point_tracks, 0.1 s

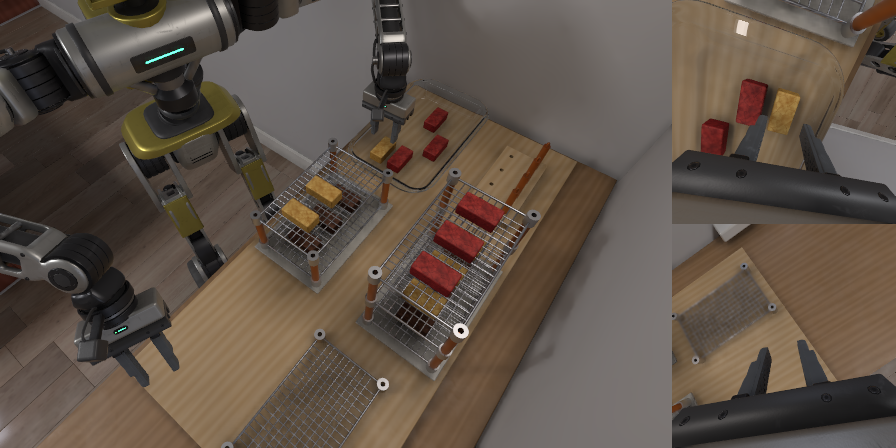R -272 221 622, 26 82 50, -87 43 -25, 36. L 120 -224 1006, 1 52 85, -82 -48 31, 44. Base. Camera 828, -1 -53 -85
0: (115.0, 311.8, 0.562)
1: (174.5, 358.8, 0.629)
2: (138.6, 377.7, 0.615)
10: (388.4, 93.3, 0.904)
11: (372.4, 126.7, 1.016)
12: (394.9, 137.4, 0.996)
base: (0.000, 0.000, 0.000)

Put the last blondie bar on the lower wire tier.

10: (387.8, 97.2, 0.913)
11: (372.5, 129.5, 1.026)
12: (394.0, 141.0, 1.005)
